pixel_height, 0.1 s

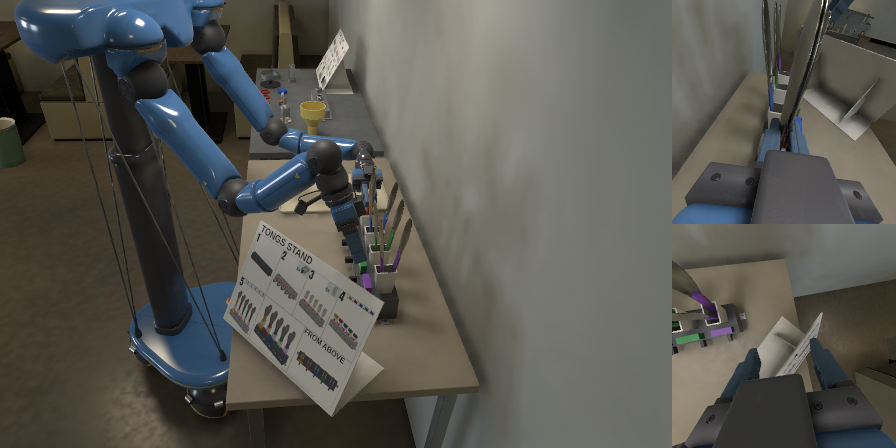R 74 662 828, 36 91 -22, 6 -26 -96, 71. L 140 802 1245, 9 30 -95, -99 -3 -10, 15. Base. Camera 992, 2 58 81, 100 -4 0

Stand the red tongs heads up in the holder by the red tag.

R356248330 L370202184500500500493 B500500500
